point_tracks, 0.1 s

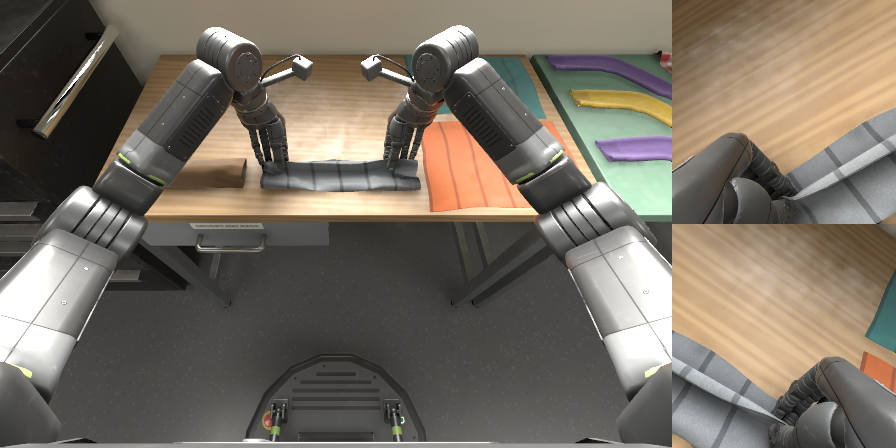R 113 -127 617, -14 85 51, -1 -52 86, 0, tips 16 39 125, 20 55 126, 4 54 125, -12 53 121, -28 55 109. L -111 -125 620, 15 86 48, 0 49 -87, 0, tips 12 -42 124, 19 -52 126, 3 -52 127, -13 -47 122, -28 -49 109. Base. Head 0 52. Camera 1272, 0 -50 -86
0: (404.7, 100.4, 0.556)
1: (390.6, 163.4, 0.609)
2: (388.9, 160.0, 0.626)
3: (0.016, 0.039, 0.125)
4: (0.020, 0.055, 0.126)
5: (0.004, 0.054, 0.125)
6: (-0.012, 0.053, 0.121)
7: (-0.028, 0.055, 0.109)
10: (266.7, 101.9, 0.562)
11: (280.9, 164.5, 0.611)
12: (282.3, 161.5, 0.629)
13: (0.012, -0.042, 0.124)
14: (0.019, -0.052, 0.126)
15: (0.003, -0.052, 0.127)
16: (-0.013, -0.047, 0.122)
17: (-0.028, -0.049, 0.109)
base: (0.000, 0.000, 0.000)
head: (0.000, 0.907)

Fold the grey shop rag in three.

0: (407.4, 99.1, 0.548)
1: (391.9, 161.7, 0.609)
2: (390.0, 156.3, 0.630)
3: (0.015, 0.037, 0.124)
4: (0.021, 0.056, 0.124)
5: (0.004, 0.057, 0.124)
6: (-0.012, 0.056, 0.122)
7: (-0.028, 0.059, 0.109)
10: (266.3, 102.0, 0.562)
11: (280.6, 164.6, 0.611)
12: (282.1, 161.5, 0.629)
13: (0.017, -0.065, 0.115)
14: (0.020, -0.037, 0.120)
15: (0.005, -0.041, 0.122)
16: (-0.013, -0.048, 0.122)
17: (-0.027, -0.049, 0.109)
head: (-0.002, 0.906)
